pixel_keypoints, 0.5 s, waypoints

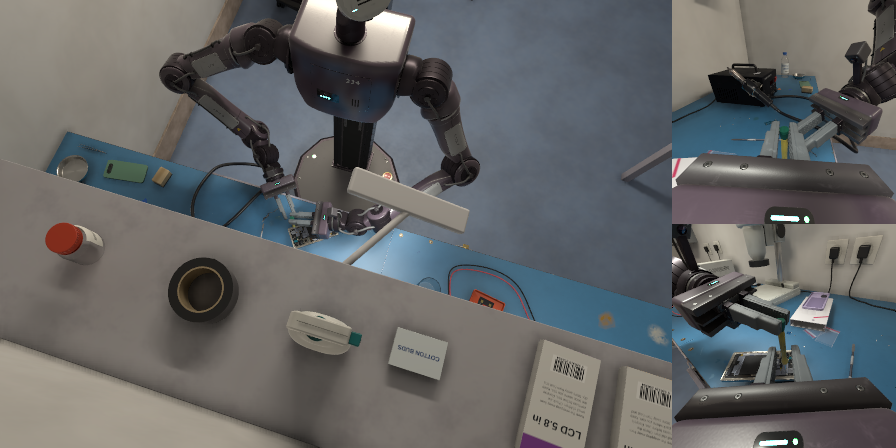R -153 -32 1430, 36 93 6, -92 36 -11, 20. L -136 -17 1386, -98 -6 21, 13 -92 37, 13. Base. Camera 1459, 0 -28 -96

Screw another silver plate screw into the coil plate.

R439433500 L493494502458486500456495504
